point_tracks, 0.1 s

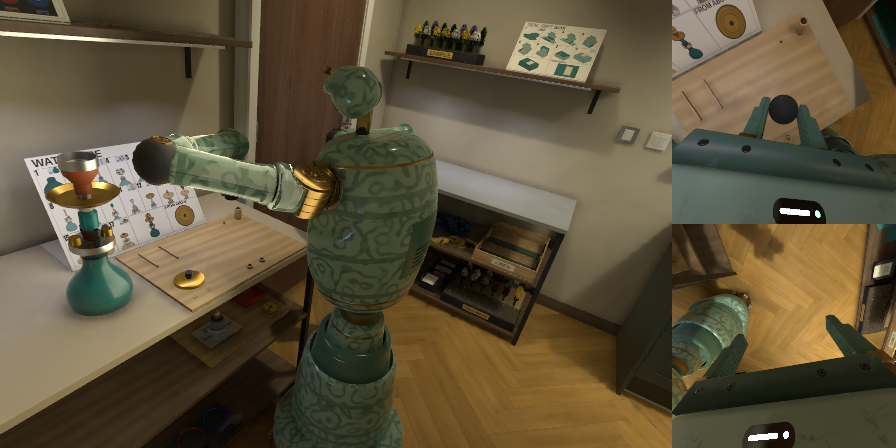R 254 -178 1655, -13 89 44, 54 -31 78, 110. L -325 -101 1195, -22 54 81, 97 1 26, 39. Base. Camera 716, 13 -89 -44
0: (399.8, 154.7, 1.602)
1: (387.6, 185.1, 1.604)
2: (400.3, 178.3, 1.706)
10: (230.5, 165.1, 1.098)
11: (240.1, 190.9, 1.203)
12: (220.6, 190.4, 1.188)
base: (0.000, 0.000, 0.000)

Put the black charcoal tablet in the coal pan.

0: (399.8, 154.6, 1.601)
1: (387.5, 185.1, 1.604)
2: (400.2, 178.2, 1.705)
10: (218.3, 154.3, 1.061)
11: (224.8, 181.5, 1.165)
12: (207.9, 181.8, 1.146)
